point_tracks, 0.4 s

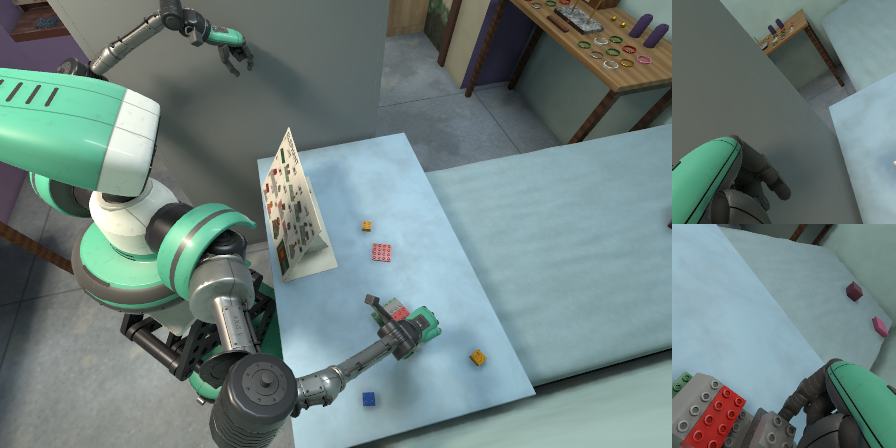R 209 279 846, 5 54 84, 81 -51 28, 15, tips 16 26 124, 15 66 125, 7 45 63, -10 43 56, -22 42 51. L -281 -466 943, 12 46 88, -87 48 -14, 14, tips 15 -27 124, 15 -67 125, 7 -43 74, -10 -40 66, -21 -39 60. Base. Camera 1697, -3 -53 -85
0: (420.7, 313.4, 0.744)
1: (407.7, 330.2, 0.841)
2: (417.3, 322.5, 0.851)
3: (0.016, 0.026, 0.124)
4: (0.015, 0.066, 0.125)
5: (0.007, 0.045, 0.063)
6: (-0.010, 0.043, 0.056)
7: (-0.022, 0.042, 0.051)
10: (224.8, 28.0, 0.838)
11: (236.7, 70.6, 0.941)
12: (246.9, 66.0, 0.946)
13: (0.015, -0.027, 0.124)
14: (0.015, -0.067, 0.125)
15: (0.007, -0.043, 0.074)
16: (-0.010, -0.040, 0.066)
17: (-0.021, -0.039, 0.060)
base: (0.000, 0.000, 0.000)

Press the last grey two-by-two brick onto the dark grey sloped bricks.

0: (420.0, 314.2, 0.752)
1: (409.2, 329.2, 0.850)
2: (414.7, 324.8, 0.856)
3: (0.017, 0.047, 0.118)
4: (0.019, 0.044, 0.117)
5: (0.007, 0.045, 0.062)
6: (-0.010, 0.043, 0.055)
7: (-0.021, 0.041, 0.052)
10: (225.2, 28.0, 0.838)
11: (237.0, 70.6, 0.941)
12: (247.1, 66.0, 0.946)
13: (0.015, -0.026, 0.124)
15: (0.006, -0.044, 0.074)
16: (-0.010, -0.041, 0.065)
17: (-0.021, -0.039, 0.059)
